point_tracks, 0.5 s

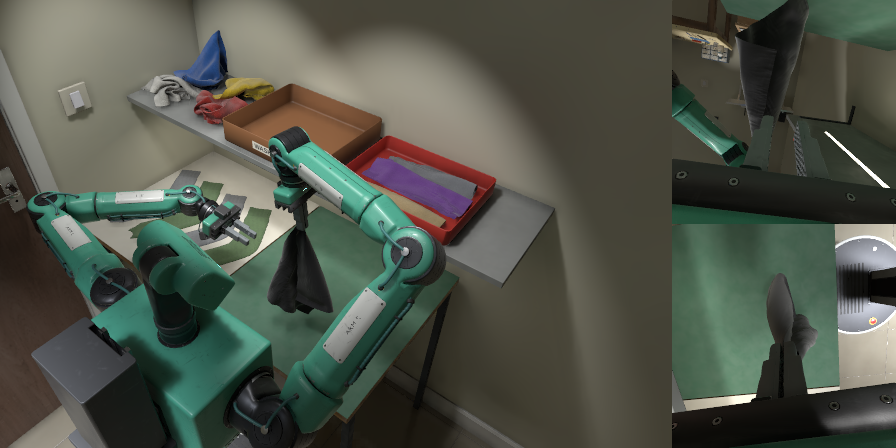R -81 0 1213, 8 80 60, -56 53 -63, 2. L -243 38 1409, 83 50 -23, 52 -55 66, 22. Base. Camera 1960, 3 -75 -66
0: (294.6, 180.4, 1.141)
1: (304.0, 220.5, 1.220)
2: (298.5, 225.3, 1.206)
10: (214.1, 215.0, 1.437)
11: (252.4, 232.3, 1.423)
12: (242.8, 240.9, 1.395)
base: (0.000, 0.000, 0.000)

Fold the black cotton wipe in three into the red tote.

0: (291.1, 156.2, 1.117)
1: (300.3, 199.1, 1.194)
2: (294.8, 203.2, 1.182)
10: (214.3, 215.2, 1.438)
11: (251.2, 233.4, 1.416)
12: (240.7, 241.7, 1.389)
